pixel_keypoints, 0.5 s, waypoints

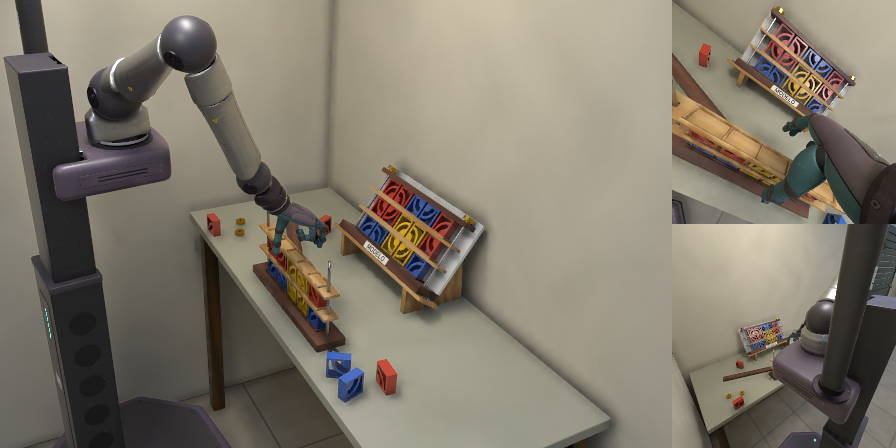R -93 52 1635, -5 87 48, 89 -18 42, 94, tips 15 -7 124, 24 102 125, 6 103 125, -10 41 66, -22 40 59. Base. Camera 960, 4 -89 -45

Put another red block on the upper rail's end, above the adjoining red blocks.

R471433553457499562484496540t500527501i500477500m500476500r500500500l500500499 B500500500
